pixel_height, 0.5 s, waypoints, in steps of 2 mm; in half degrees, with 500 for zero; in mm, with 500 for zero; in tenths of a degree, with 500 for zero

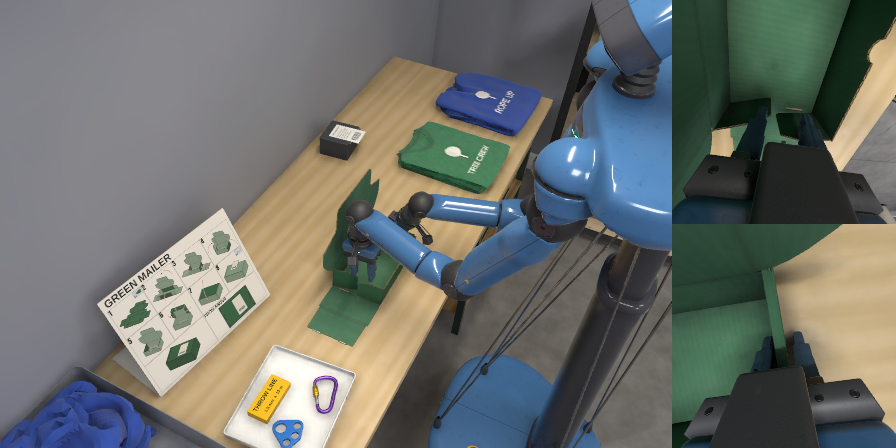R 172 1425 1409, -35 89 28, 46 -10 88, 26. L 87 1368 1211, 8 100 -5, 88 -9 -46, 43. Base. Camera 2230, 0 70 72, 100 -1 0

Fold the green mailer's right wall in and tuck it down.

R386240394502500502499 L356271440505500508530 B500500500
